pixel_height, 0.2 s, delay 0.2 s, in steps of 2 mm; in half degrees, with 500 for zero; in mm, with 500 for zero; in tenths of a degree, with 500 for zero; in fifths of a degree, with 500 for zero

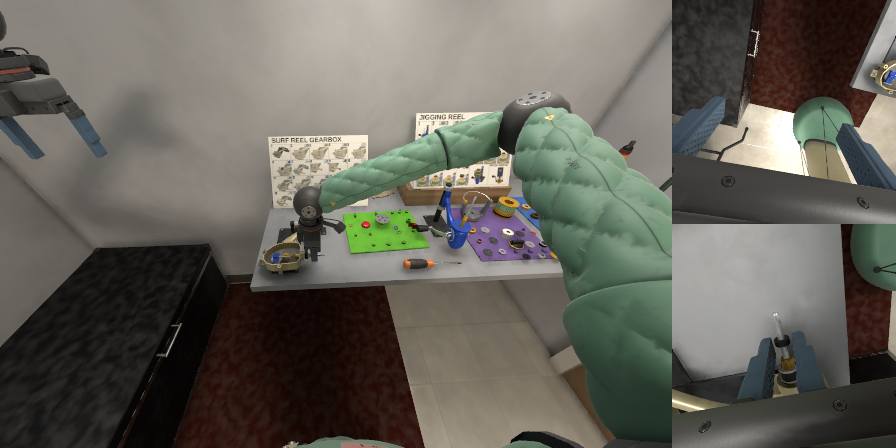R -69 569 498, 0 100 0, 6 0 -100, 19. L -533 193 438, 0 100 0, 100 0 7, 110. Base. Head -4 41. Camera 1425, 0 66 75, 100 0 0

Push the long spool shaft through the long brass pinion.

R311254428500500500496 L066150616 B500500500
